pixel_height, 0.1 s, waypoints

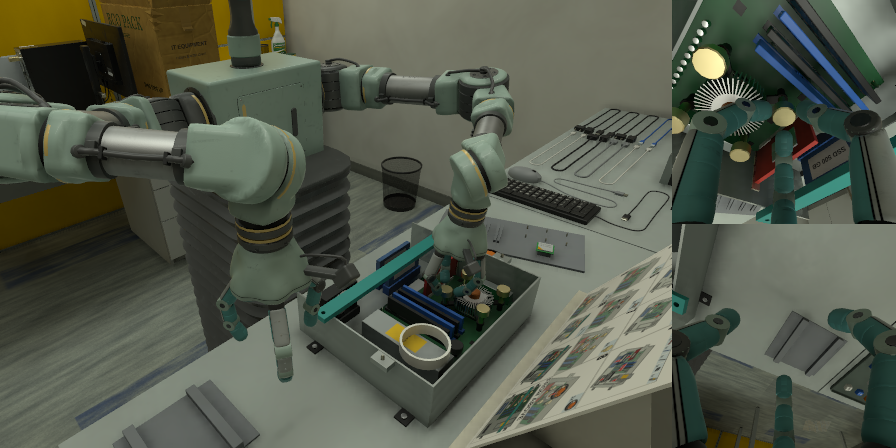R -81 403 399, 0 100 0, -71 0 -70, 87, tips 0 -52 147, 45 26 147, -45 26 147. L 195 515 638, -7 99 7, -88 -3 -47, 27, tips 0 22 147, 18 -11 146, -19 -11 147. Base. Camera 587, -1 51 86, 100 2 0

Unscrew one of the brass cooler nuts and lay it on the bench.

R278338185500502500501t500500500i500500500m499501500 L446286068493598507499i500500501m501500500 B500501500
